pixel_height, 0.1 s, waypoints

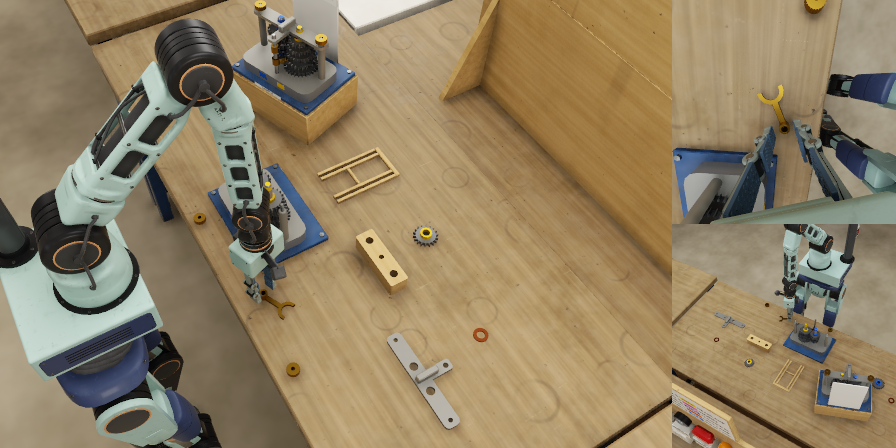R -152 1261 733, -1 100 0, -64 -1 -77, 33. Base. Camera 1301, 0 81 58, 100 0 0

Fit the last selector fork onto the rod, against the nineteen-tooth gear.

R262288034500500500501 B500500500
